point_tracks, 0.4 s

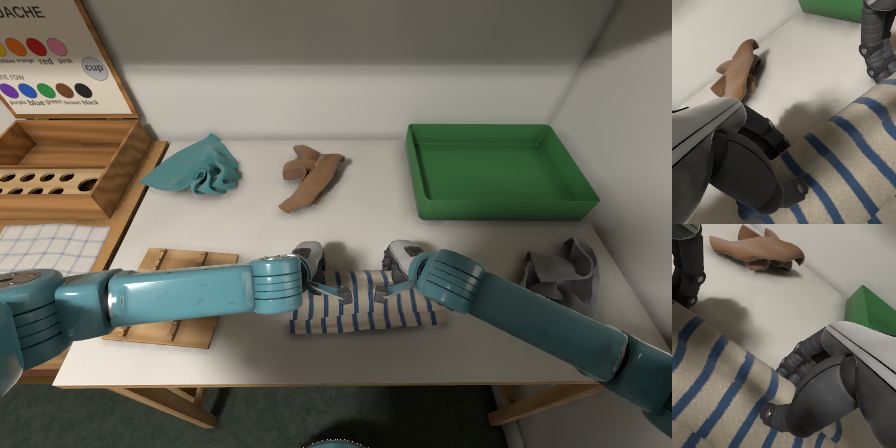R 107 109 640, -16 61 78, -1 -79 61, 26, tips 15 28 124, 21 69 125, 4 70 125. L -34 112 639, 15 61 78, 0 79 -61, 24, tips 16 -29 123, 21 -67 125, 4 -69 125. Base. Head 0 52. Camera 596, 0 -62 -78
0: (409.7, 244.6, 0.546)
1: (390.6, 289.0, 0.625)
2: (388.0, 267.9, 0.654)
3: (0.015, 0.028, 0.124)
4: (0.021, 0.069, 0.125)
5: (0.004, 0.070, 0.125)
10: (304.1, 246.1, 0.546)
11: (317.6, 289.9, 0.626)
12: (318.3, 269.7, 0.653)
13: (0.016, -0.029, 0.123)
14: (0.021, -0.067, 0.125)
15: (0.004, -0.069, 0.125)
base: (0.000, 0.000, 0.000)
head: (0.000, 0.901)

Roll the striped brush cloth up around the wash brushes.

0: (409.9, 235.9, 0.544)
1: (391.1, 282.7, 0.619)
2: (389.1, 269.4, 0.641)
3: (0.016, 0.036, 0.122)
4: (0.021, 0.063, 0.124)
5: (0.004, 0.067, 0.124)
10: (303.7, 236.9, 0.544)
11: (317.2, 283.1, 0.620)
12: (317.7, 270.8, 0.640)
13: (0.016, -0.032, 0.123)
14: (0.021, -0.063, 0.124)
15: (0.004, -0.067, 0.125)
